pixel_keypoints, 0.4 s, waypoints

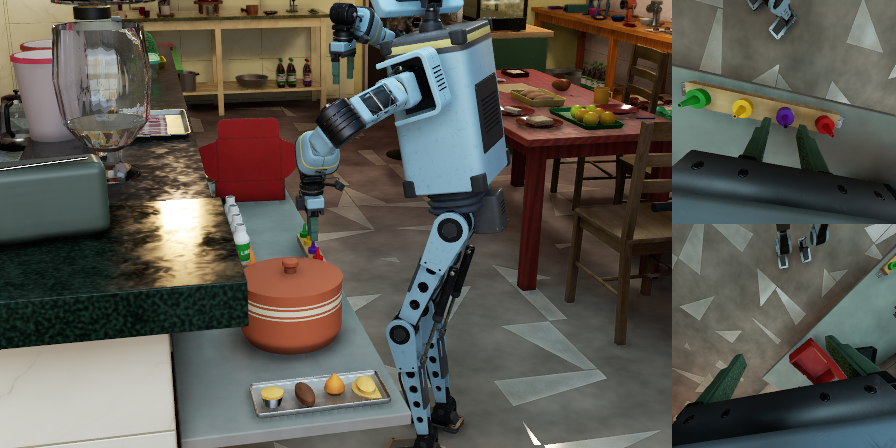R 24 -487 2904, 0 95 33, -39 30 -87, 110. L -66 29 2465, 0 95 33, 21 32 -93, 36. Base. Camera 917, 0 -94 -33

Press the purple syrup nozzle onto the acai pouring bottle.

R506227500 L476468504478532507475525501 B500500500
